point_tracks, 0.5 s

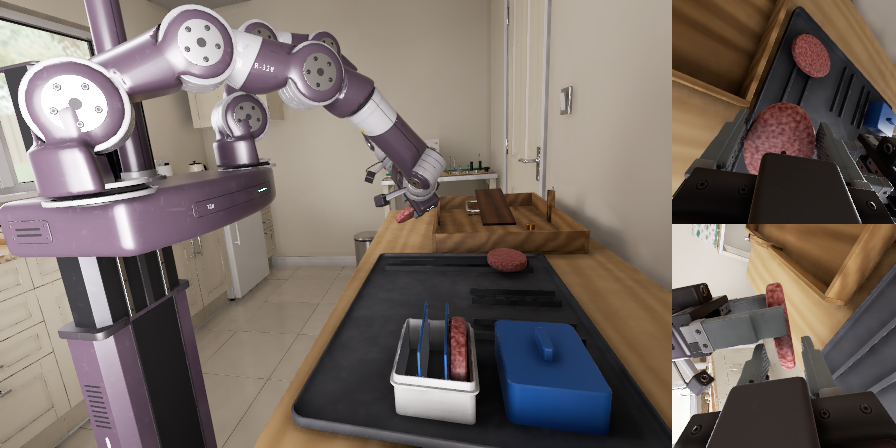R 194 -47 899, 12 26 96, 50 82 -29, 40. L 231 -57 947, 50 82 -29, -11 -27 -96, 78. Base. Camera 330, -10 -97 -22
0: (417.6, 187.1, 0.785)
1: (406.2, 194.9, 0.908)
2: (419.7, 214.0, 0.891)
10: (398.0, 165.8, 0.981)
11: (425.4, 194.8, 0.900)
12: (420.8, 207.0, 0.994)
base: (0.000, 0.000, 0.000)

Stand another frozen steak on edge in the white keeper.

0: (417.0, 187.5, 0.787)
1: (410.6, 201.3, 0.905)
2: (415.1, 207.7, 0.899)
10: (398.1, 165.7, 0.981)
11: (425.2, 195.4, 0.904)
12: (421.1, 206.4, 0.989)
